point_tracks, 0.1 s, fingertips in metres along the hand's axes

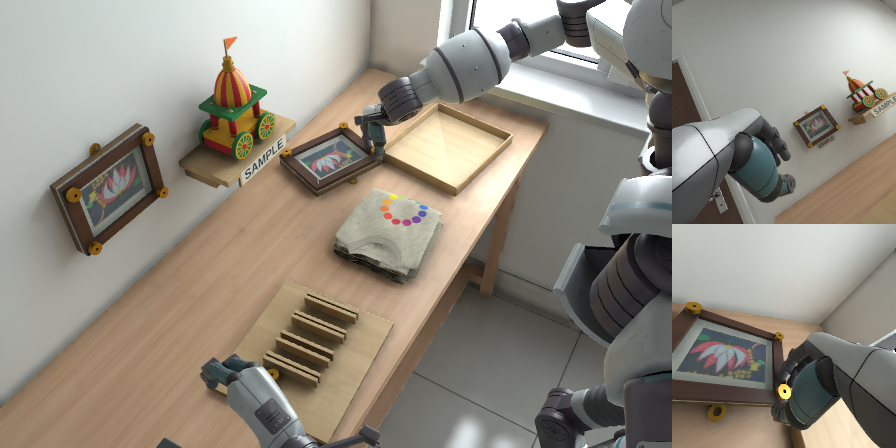R 104 -199 1700, 3 71 71, -23 -68 69, 36, tips 22 30 153, 33 87 155, 9 86 155. L -161 250 978, -55 9 83, 47 85 22, 24, tips 21 -35 153, 30 -80 155, 6 -80 155. Base. Camera 1112, -1 -71 -71
0: (375.3, 109.5, 1.615)
1: (377.5, 153.7, 1.680)
2: (371.7, 141.0, 1.719)
3 thumb: (0.022, 0.030, 0.153)
4 index: (0.033, 0.087, 0.155)
5 middle: (0.009, 0.086, 0.155)
10: (265.1, 398.8, 0.879)
11: (236.2, 399.2, 0.983)
12: (221.3, 375.9, 0.973)
13 thumb: (0.021, -0.035, 0.153)
14 index: (0.030, -0.080, 0.155)
15 middle: (0.006, -0.080, 0.155)
base: (0.000, 0.000, 0.000)

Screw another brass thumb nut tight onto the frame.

0: (376.2, 109.1, 1.615)
1: (382.1, 152.1, 1.684)
2: (367.6, 142.1, 1.715)
4 index: (0.033, 0.086, 0.155)
10: (265.1, 398.6, 0.878)
11: (236.2, 399.1, 0.983)
12: (221.3, 375.9, 0.973)
